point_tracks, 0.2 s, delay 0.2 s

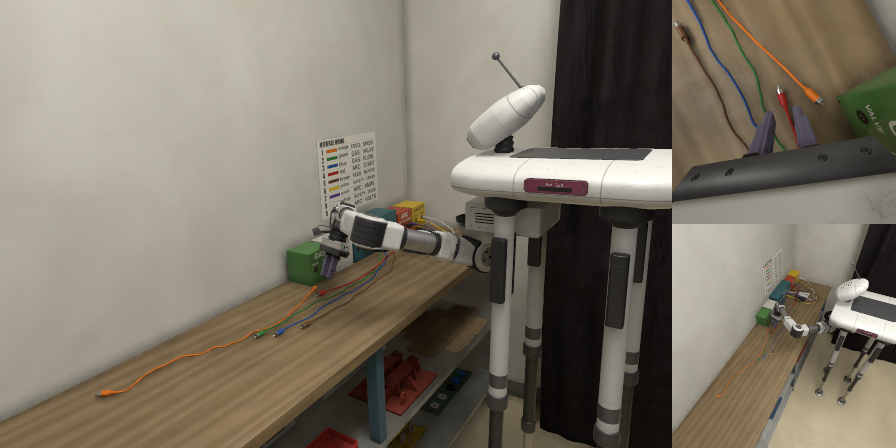R -32 174 1669, -29 96 0, -58 -17 79, 26. Base. Camera 668, -7 -96 -26
0: (335.7, 239.8, 1.669)
1: (329.6, 274.4, 1.651)
2: (322.2, 271.1, 1.687)
base: (0.000, 0.000, 0.000)

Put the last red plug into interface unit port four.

0: (333.5, 242.6, 1.668)
1: (328.0, 277.4, 1.649)
2: (320.2, 274.2, 1.684)
